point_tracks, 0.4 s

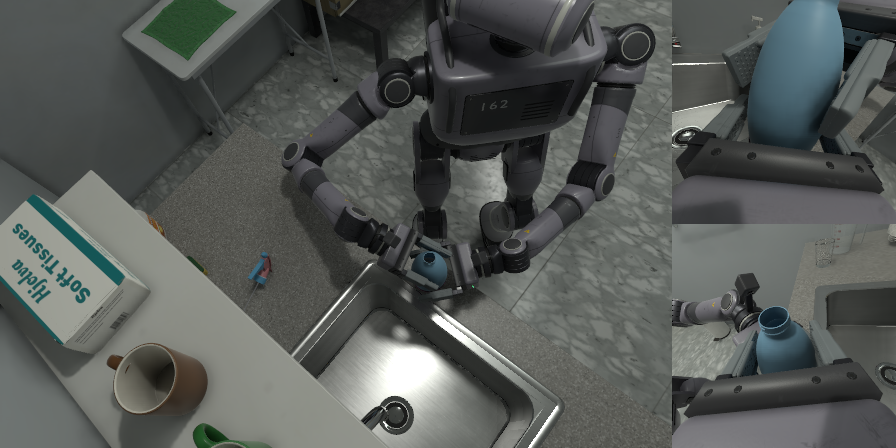R 218 97 1007, 89 46 4, -43 86 -29, 69. L 189 117 1068, -95 23 21, -13 -90 41, 94. Camera 1126, -15 -40 -90
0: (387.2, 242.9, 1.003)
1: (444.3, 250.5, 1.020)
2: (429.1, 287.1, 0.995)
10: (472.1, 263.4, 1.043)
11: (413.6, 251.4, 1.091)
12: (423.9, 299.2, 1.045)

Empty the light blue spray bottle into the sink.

0: (387.3, 242.8, 1.002)
1: (444.0, 251.5, 1.019)
2: (429.7, 285.9, 0.995)
10: (489.6, 260.0, 1.034)
11: (429.8, 248.1, 1.083)
12: (440.9, 296.1, 1.037)
